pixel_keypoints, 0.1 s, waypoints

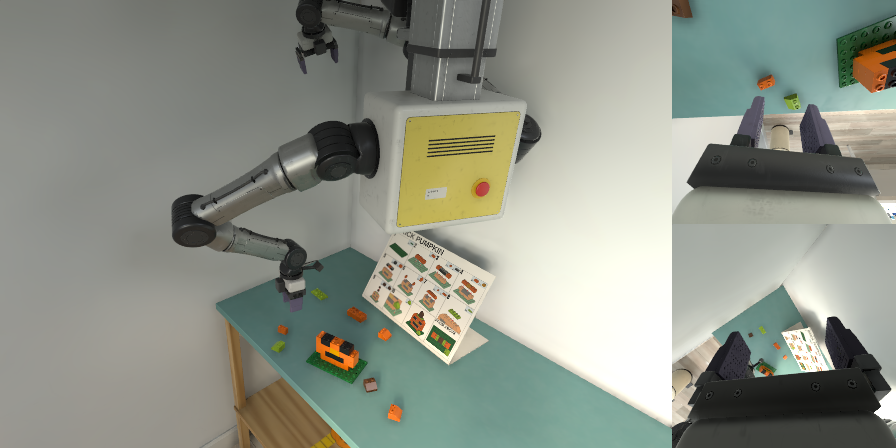R -54 -504 1336, 10 53 84, 92 -37 13, 94. L -135 243 1336, -2 90 44, 46 40 -79, 46. Base. Camera 947, 2 -90 -44

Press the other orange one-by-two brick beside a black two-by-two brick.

R476205500 L447578537456631544440619528 B500500500
